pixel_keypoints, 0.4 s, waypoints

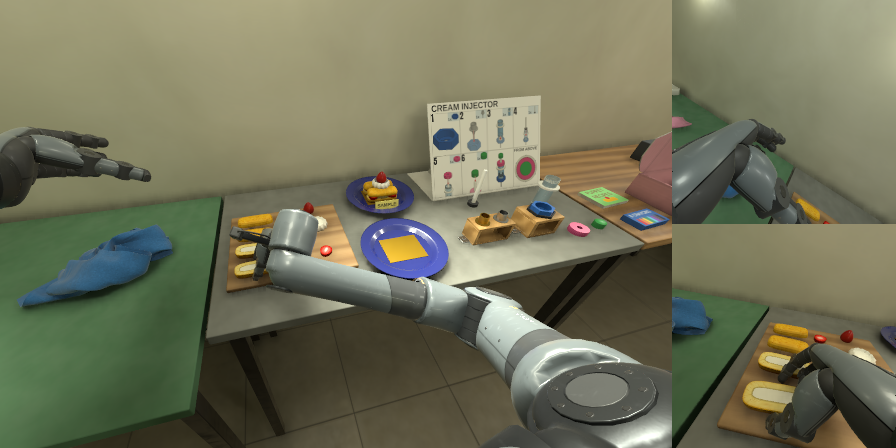R -180 96 633, -45 75 48, -8 -57 82, 28, tips 17 16 124, 26 77 125, 6 44 75, -13 40 67. L -309 -88 380, 45 -5 89, 83 39 -39, 96, tips 17 13 122, 29 -106 123, 6 -107 125, -18 -107 121. Base. Head -23 39. Camera 503, 0 -78 -63

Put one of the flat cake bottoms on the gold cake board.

R441507510422576505425551513t500500500i500500500m500500500r500500501 L146378499 B500500500
